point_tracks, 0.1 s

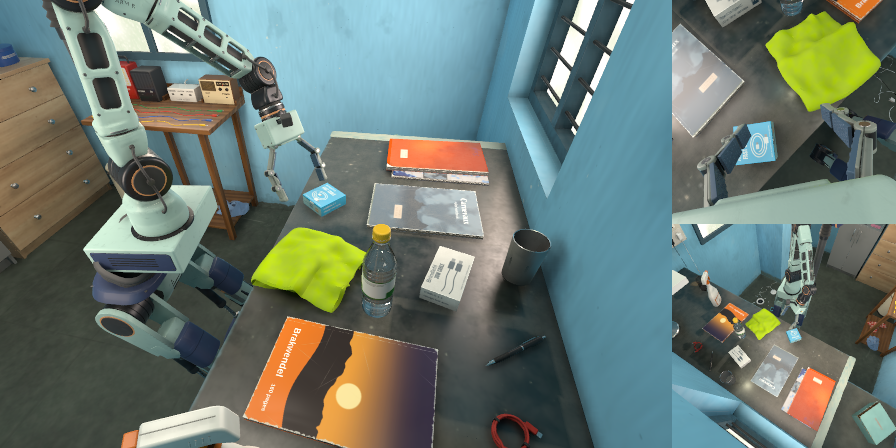R -83 -95 895, 35 88 31, -71 47 -53, 118. Base. Camera 614, -3 -76 -64
0: (283.9, 141.1, 0.858)
1: (322.3, 175.3, 0.931)
2: (281.4, 197.5, 0.859)
base: (0.000, 0.000, 0.000)

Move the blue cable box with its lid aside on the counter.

0: (295.5, 135.8, 0.898)
1: (332.2, 169.4, 0.966)
2: (292.2, 189.7, 0.898)
